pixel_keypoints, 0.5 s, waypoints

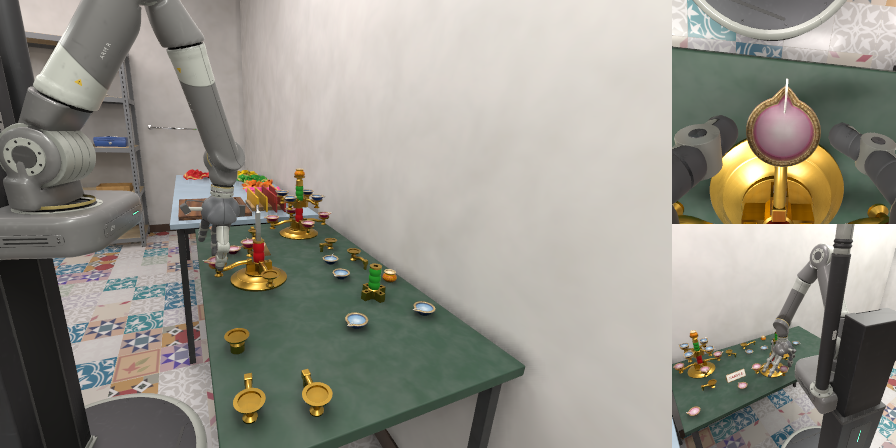R -337 91 924, -16 96 25, -46 -29 84, 67, tips 0 -46 176, 30 123 159, 0 44 178, -30 122 159. Base. Camera 455, 5 -96 -28

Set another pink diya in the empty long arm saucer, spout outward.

R383468501384539497378521504i500502498m500501500r500504497
